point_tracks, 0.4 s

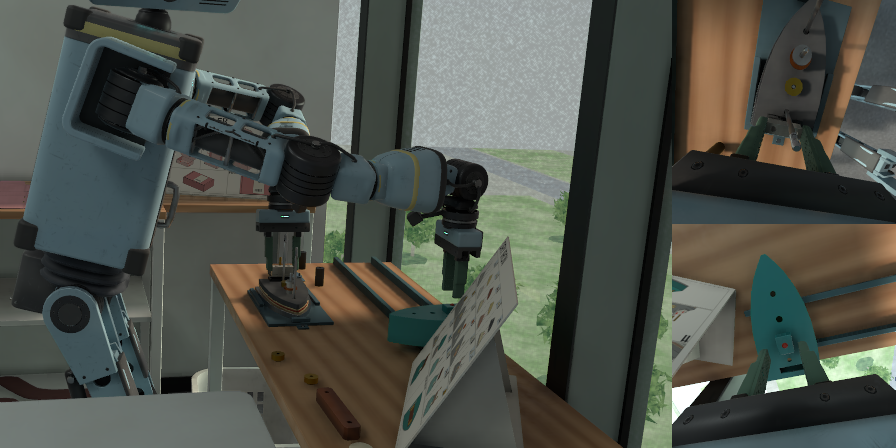R 221 121 1720, -6 97 22, -28 -22 93, 40. L -117 89 1987, -1 100 5, -96 0 -26, 46. Base. Camera 1394, 6 -97 -21
0: (457.8, 225.0, 1.694)
1: (458.4, 291.6, 1.692)
2: (445.9, 282.4, 1.748)
10: (281.9, 208.9, 1.980)
11: (266.4, 264.1, 1.978)
12: (296.3, 263.6, 1.995)
base: (0.000, 0.000, 0.000)

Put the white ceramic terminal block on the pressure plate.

0: (457.8, 225.0, 1.693)
1: (458.5, 291.6, 1.691)
2: (445.9, 282.4, 1.747)
10: (281.2, 210.1, 1.981)
11: (267.8, 265.3, 1.980)
12: (293.6, 264.9, 1.995)
